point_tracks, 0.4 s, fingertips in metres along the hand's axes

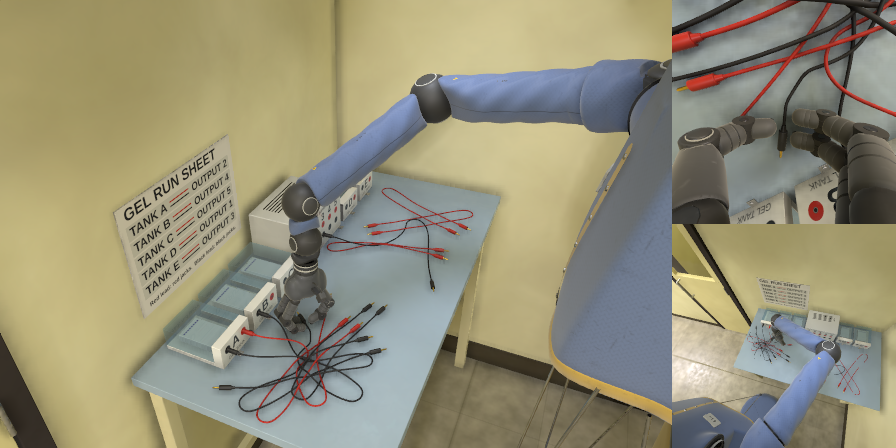R -80 261 1434, -3 85 53, -86 24 -44, 17, tips 0 -21 159, 15 18 160, -15 19 160. Base. Camera 1016, -2 -83 -55
0: (304.6, 286.7, 1.371)
1: (310.6, 320.6, 1.442)
2: (298.2, 325.2, 1.426)
3 thumb: (0.000, -0.021, 0.159)
4 index: (0.015, 0.018, 0.160)
5 middle: (-0.015, 0.019, 0.160)
base: (0.000, 0.000, 0.000)

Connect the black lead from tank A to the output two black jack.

0: (304.6, 286.7, 1.371)
1: (308.2, 321.5, 1.439)
2: (300.7, 324.3, 1.429)
3 thumb: (0.000, -0.013, 0.158)
4 index: (0.015, 0.010, 0.160)
5 middle: (-0.015, 0.011, 0.160)
